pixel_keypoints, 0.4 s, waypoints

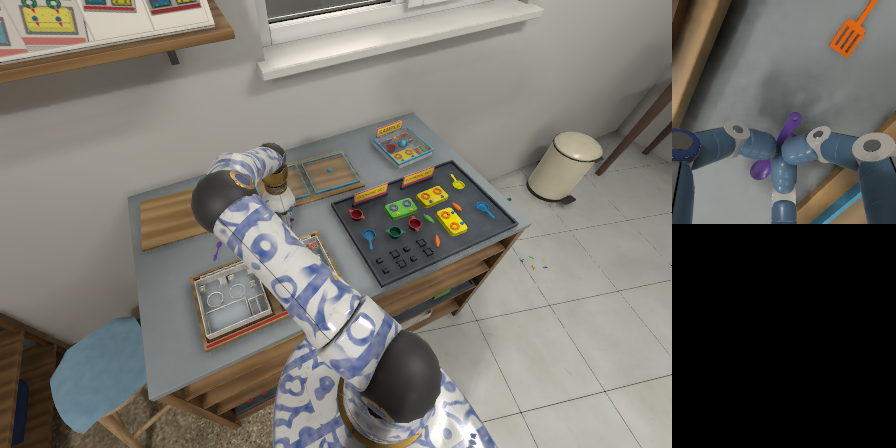R -162 -6 968, -1 61 79, -45 -71 54, 4, tips 0 -15 132, 6 4 133, -7 4 132. Base. Camera 781, 0 -61 -79

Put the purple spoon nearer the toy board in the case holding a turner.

R440448454446491463444486458t500504498i495497497m504497497 B500500500
